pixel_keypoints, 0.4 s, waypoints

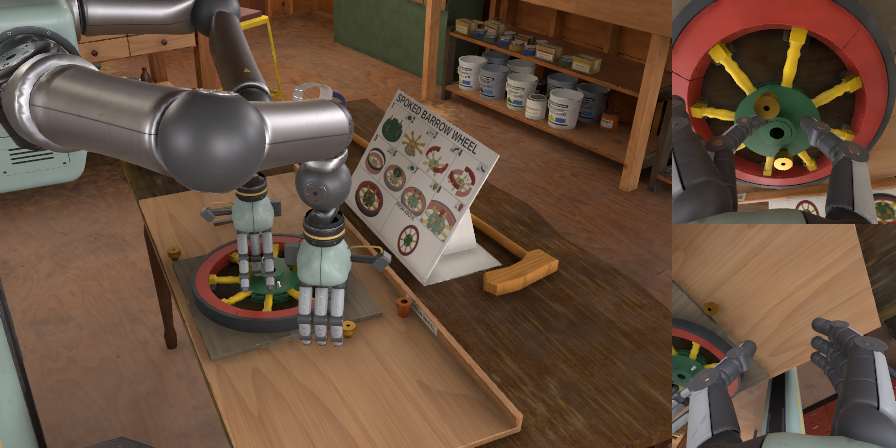R -16 145 1081, 0 87 50, -10 49 -86, 64, tips 0 -42 145, 23 40 146, 0 40 146, -23 40 147. L -156 73 1387, 0 87 50, -14 -49 86, 37, tips 0 29 145, 23 -103 129, 0 -26 146, -23 -101 131. Base. Camera 1587, 0 -87 -49

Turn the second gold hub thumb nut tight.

R485540498490616496483664500t500499500i500500500m500500500r500500500 L399491470404561470404584472t500499499i500500500m500502500r500498498 B500500500
